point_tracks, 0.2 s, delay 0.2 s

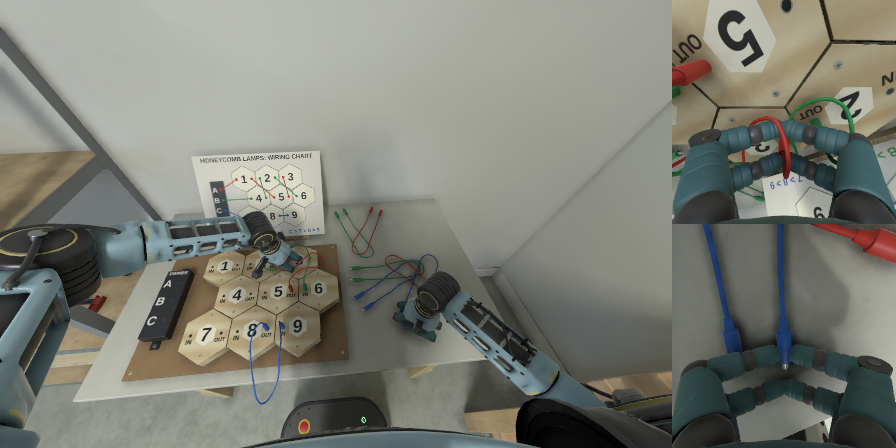R 221 295 649, 0 67 74, 85 39 -35, 6, tips 19 -10 108, 19 12 108, -19 6 107, -19 -6 107. L -166 122 715, 7 49 87, -91 -33 26, 0, tips 19 4 110, 19 -7 110, -19 -9 109, -19 8 109. Base. Head -5 48. Camera 671, 0 -67 -74
0: (423.6, 308.5, 0.560)
1: (407.0, 322.2, 0.654)
2: (415.8, 327.2, 0.644)
3: (0.019, -0.010, 0.108)
4: (0.019, 0.012, 0.108)
5: (-0.019, 0.006, 0.107)
6: (-0.019, -0.006, 0.107)
10: (270.9, 246.3, 0.611)
11: (280.3, 260.1, 0.718)
12: (285.6, 262.5, 0.712)
13: (0.019, 0.004, 0.110)
14: (0.019, -0.007, 0.110)
15: (-0.019, -0.009, 0.109)
16: (-0.019, 0.008, 0.109)
base: (0.000, 0.000, 0.000)
head: (-0.087, 0.837)

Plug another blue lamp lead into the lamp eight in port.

0: (425.5, 305.4, 0.549)
1: (409.4, 320.6, 0.641)
2: (416.2, 324.4, 0.634)
3: (0.019, -0.004, 0.103)
4: (0.019, 0.000, 0.100)
5: (-0.019, -0.004, 0.099)
6: (-0.019, 0.004, 0.099)
10: (271.0, 246.4, 0.611)
11: (278.1, 259.3, 0.720)
12: (287.9, 263.6, 0.711)
13: (0.019, 0.017, 0.109)
14: (0.019, -0.018, 0.109)
15: (-0.019, -0.019, 0.109)
16: (-0.019, 0.019, 0.109)
